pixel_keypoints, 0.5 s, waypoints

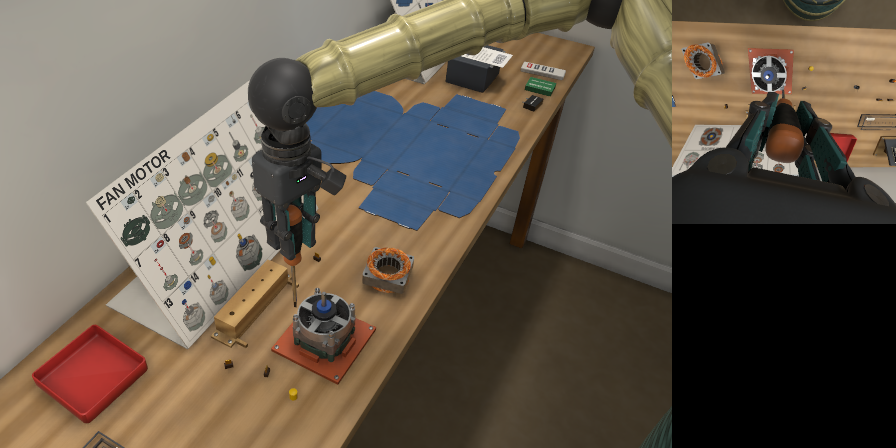R -65 17 958, 0 76 65, -72 45 -53, 27. Camera 921, 0 -74 -68

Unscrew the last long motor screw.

R452417502461519487448516516
